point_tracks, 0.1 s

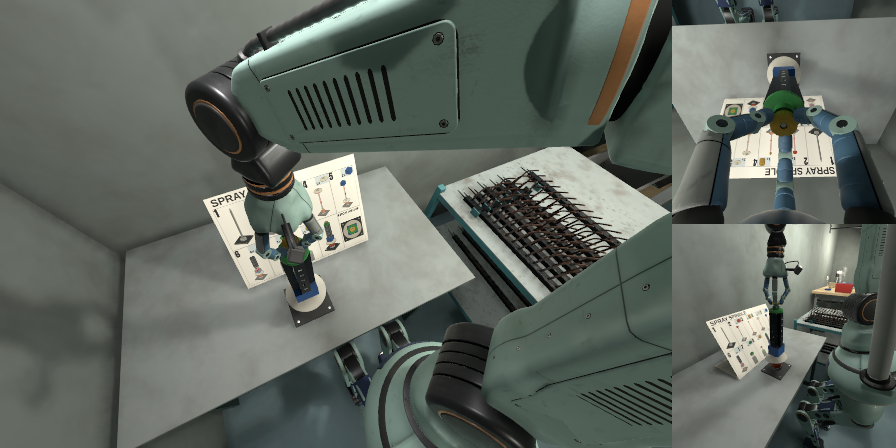R -82 32 431, 0 55 83, -99 -11 7, 27, tips 0 -22 146, 18 10 146, -18 12 146. Base. Camera 728, 0 -56 -83
0: (275.4, 197.9, 0.331)
1: (302.0, 242.3, 0.429)
2: (276.5, 239.3, 0.432)
3: (0.000, -0.022, 0.146)
4: (0.018, 0.010, 0.146)
5: (-0.018, 0.012, 0.146)
base: (0.000, 0.000, 0.000)

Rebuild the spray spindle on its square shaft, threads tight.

0: (276.0, 197.3, 0.331)
1: (296.7, 244.7, 0.426)
2: (283.2, 236.0, 0.436)
3: (0.000, -0.014, 0.143)
4: (0.007, 0.007, 0.141)
5: (-0.008, 0.004, 0.141)
